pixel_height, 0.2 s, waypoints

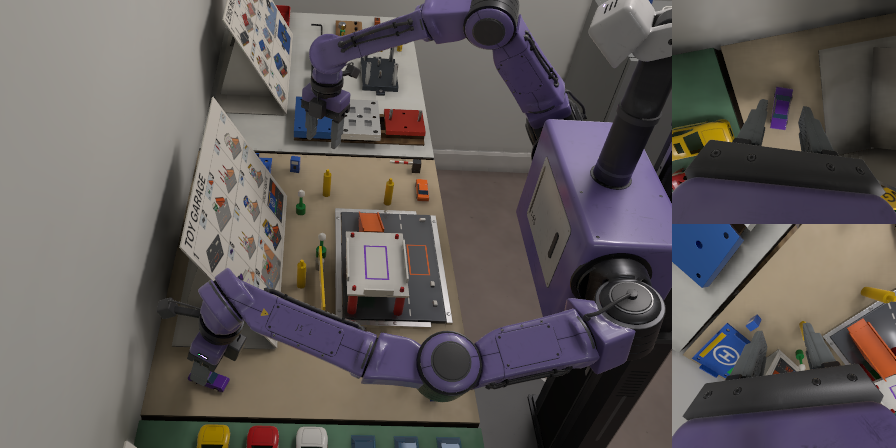R 25 935 1248, 0 100 0, 87 0 -49, 52. L -165 1009 685, -24 97 10, 35 -1 94, 45. Base. Camera 1058, 4 69 72, 100 -6 0

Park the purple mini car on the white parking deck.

R323136123 L206367042499500501500 B500500500
